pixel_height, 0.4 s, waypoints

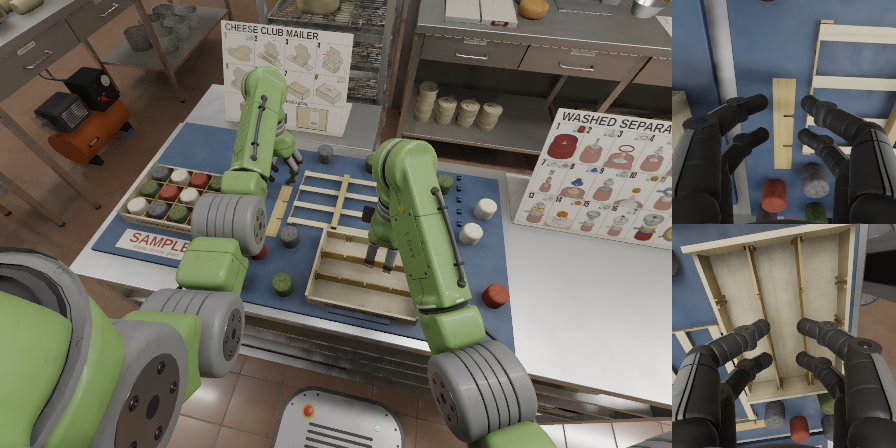R 98 587 315, -1 100 -5, -33 -6 -94, 24, tips 18 -20 147, 18 20 146, -18 19 147, -18 -20 146. L -147 621 580, 0 100 0, 98 0 -19, 29, tips 18 23 147, 18 -23 146, -18 -23 147, -18 23 146. Base. Head 12 56. Camera 712, 0 83 56, 100 0 0

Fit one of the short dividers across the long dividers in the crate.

R388206170480547513501t500500499i500500500m500500500r500500500 L281173090500500500501t500500500i500500500m500500500r500501500 B500500500 E501500
